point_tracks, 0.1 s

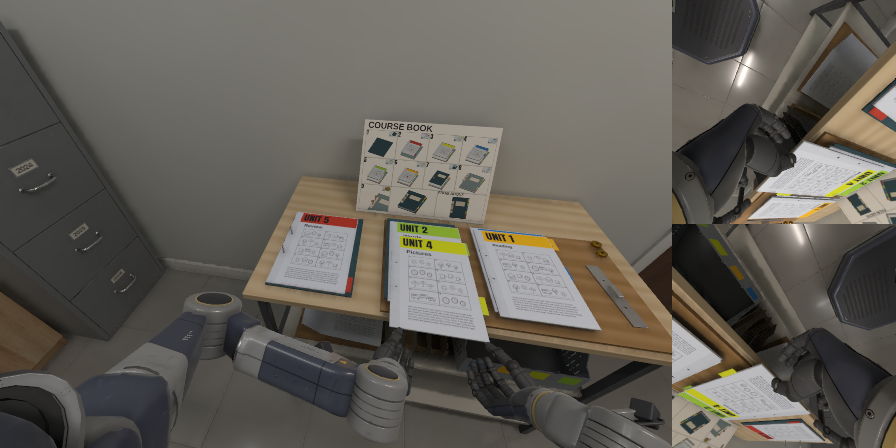R 304 265 538, -16 -44 88, 4 89 45, 27, tips 15 26 124, 21 67 125, 4 68 125, -12 68 122, -27 70 109. L 125 243 566, 49 -36 80, 13 -87 -47, 25, tips 15 -27 125, 21 -67 125, 4 -67 125, -12 -68 122, -28 -71 110. Base. Camera 593, 0 -75 -66
0: (538.0, 421.8, 0.432)
1: (490.6, 348.2, 0.527)
2: (485.6, 363.9, 0.548)
3: (0.015, 0.026, 0.124)
4: (0.021, 0.067, 0.125)
5: (0.004, 0.068, 0.125)
6: (-0.012, 0.068, 0.122)
7: (-0.027, 0.070, 0.109)
10: (373.2, 387.4, 0.471)
11: (397.1, 331.7, 0.556)
12: (392.2, 346.1, 0.577)
13: (0.015, -0.027, 0.125)
14: (0.021, -0.067, 0.125)
15: (0.004, -0.067, 0.125)
16: (-0.012, -0.068, 0.122)
17: (-0.028, -0.071, 0.110)
base: (0.000, 0.000, 0.000)

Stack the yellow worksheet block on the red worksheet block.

0: (536.5, 419.7, 0.436)
1: (489.5, 347.2, 0.532)
2: (484.8, 362.9, 0.553)
10: (373.2, 387.1, 0.471)
11: (397.0, 331.5, 0.556)
12: (392.1, 346.0, 0.578)
13: (0.015, -0.026, 0.125)
17: (-0.028, -0.070, 0.110)
